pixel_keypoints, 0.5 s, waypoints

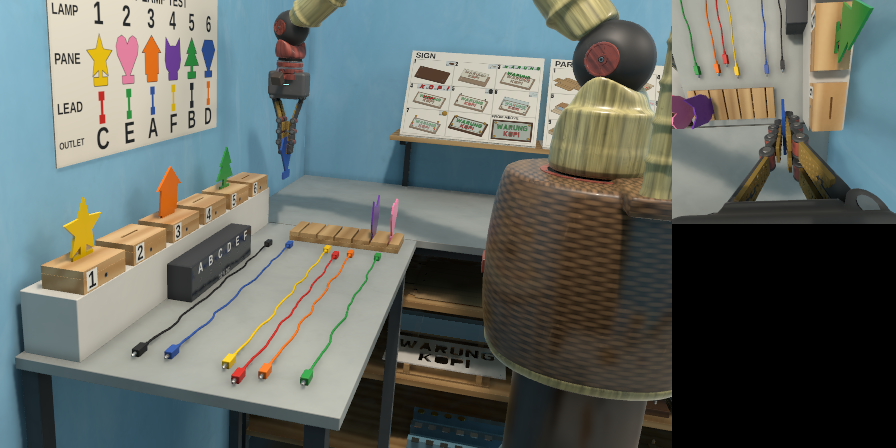R -121 -190 1570, -6 96 27, -97 -12 21, 3. Base. Camera 471, 6 -96 -27

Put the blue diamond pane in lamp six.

R416301509417375509412374508
